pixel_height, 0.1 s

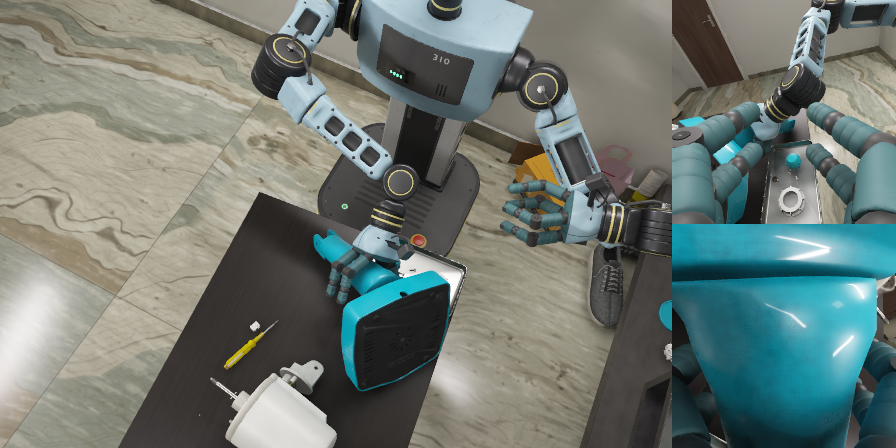R 97 1073 421, -30 53 -79, -82 -57 -6, 84, tips 19 -50 131, 19 50 131, -19 50 131, -19 -50 131. L 336 887 511, -93 22 30, 35 28 89, 34, tips 19 25 131, 19 -26 132, -19 -25 131, -19 26 132. Camera 1157, 4 88 47, 100 -5 0

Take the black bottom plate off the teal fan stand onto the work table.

R358297083500500500501t500501500i500500500m500500500r500500500 L512207270500500500489t500493498i500510497m500512497r500488497
